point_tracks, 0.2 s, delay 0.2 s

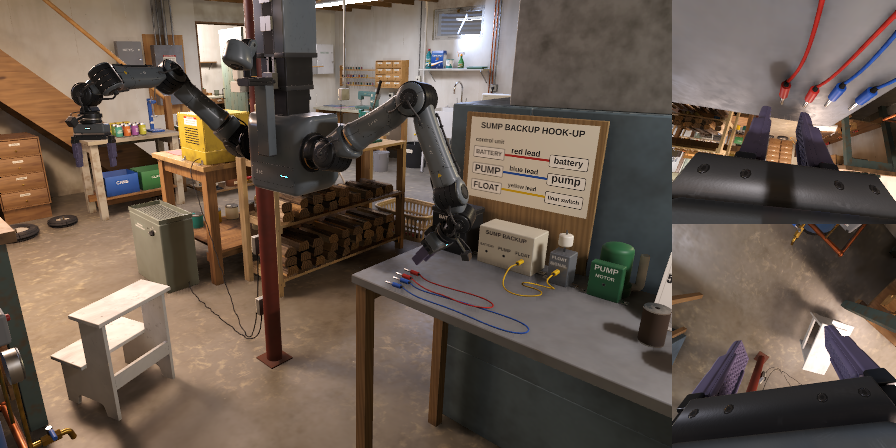R -753 -192 1548, 1 97 25, -100 2 -2, 94. L 266 105 1534, -43 58 69, -74 22 -64, 33. Base. Camera 653, -1 -95 -31
0: (90.3, 123.0, 1.517)
1: (113.7, 161.6, 1.549)
2: (77.2, 162.2, 1.547)
10: (442.5, 235.0, 1.451)
11: (414.9, 259.0, 1.517)
12: (425.5, 254.5, 1.551)
base: (0.000, 0.000, 0.000)

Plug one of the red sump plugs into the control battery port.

10: (441.6, 237.1, 1.456)
11: (414.1, 260.8, 1.523)
12: (424.7, 256.4, 1.556)
